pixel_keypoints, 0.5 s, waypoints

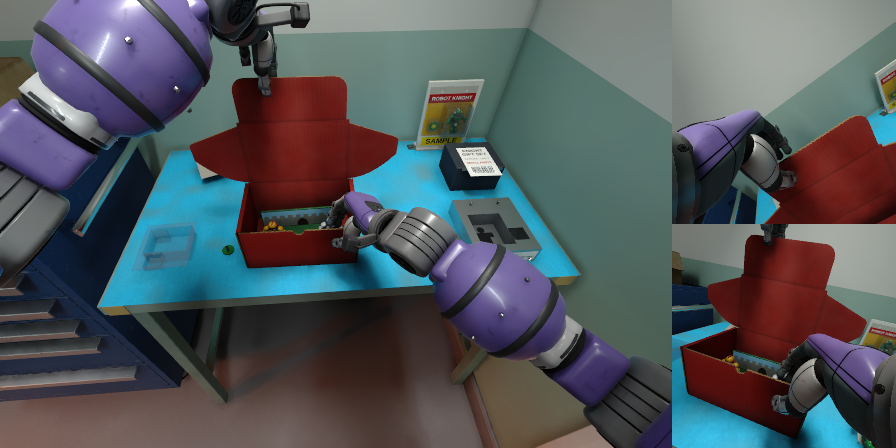R 1 14 612, -44 44 78, -7 -89 46, 26, tips 15 26 124, 23 67 125, 6 68 126, -10 41 66. L -114 -238 536, -2 47 88, 7 88 -47, 26, tips 14 -27 124, 24 -67 125, 6 -67 125, -10 -40 66. Base. Head -8 47. Camera 556, 0 -68 -73

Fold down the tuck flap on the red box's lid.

R532463502500524504498496499t500501501i500499501m500496500r500500500 L418185530433307527433282522t501496500i500503500m500503500r500500500 B500500500
